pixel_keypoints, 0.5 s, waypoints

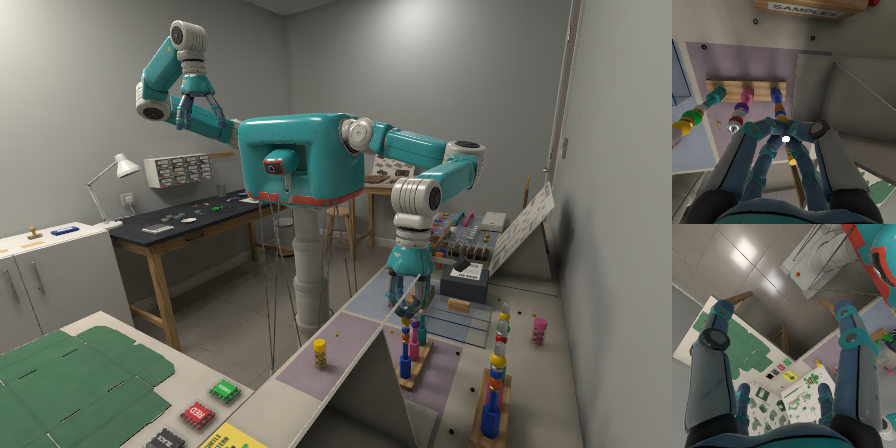R -366 -274 874, 5 95 30, 85 12 -52, 126, tips 0 -73 123, 72 0 123, 0 72 123, -72 0 123. L 134 163 597, -5 99 16, 30 16 -94, 5, tips 0 10 123, 9 0 123, 0 -9 122, -10 0 123. Base. Camera 496, -5 -95 -29

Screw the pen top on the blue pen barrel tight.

R361281501352353501385350501 L574534502569629508570622500t499480486i472498479m497529478r533498473 B500500500
